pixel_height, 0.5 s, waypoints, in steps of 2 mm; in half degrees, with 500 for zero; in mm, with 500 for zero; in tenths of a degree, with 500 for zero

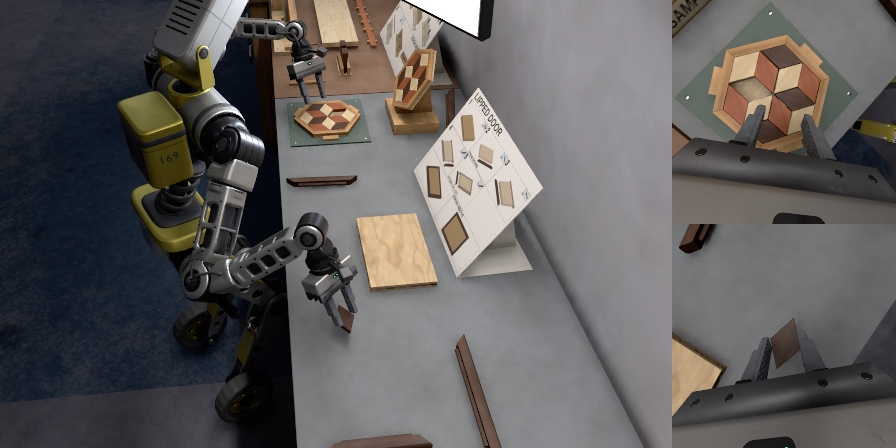R 21 991 773, 33 90 -28, -66 0 -75, 37. L -64 974 1620, 27 90 -35, -79 0 -61, 51. Base. Camera 1897, 0 69 73, 100 0 0

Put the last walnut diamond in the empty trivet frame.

R362283462499490501494 L312090471500496501500 B500500500
